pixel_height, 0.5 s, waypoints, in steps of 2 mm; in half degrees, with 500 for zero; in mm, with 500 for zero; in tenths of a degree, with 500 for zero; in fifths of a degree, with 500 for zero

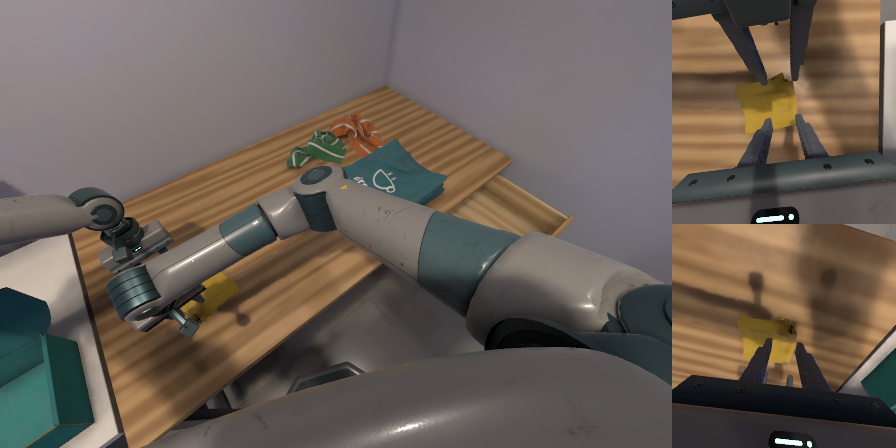R -363 658 210, -20 95 22, -72 1 -69, 44. L -422 653 276, 15 98 -15, -72 0 -69, 43. Base. Head -15 55. Camera 1543, 0 82 57, 100 0 0

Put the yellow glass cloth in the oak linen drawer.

R182306441500500501500 L166281443500500500500 B500500500
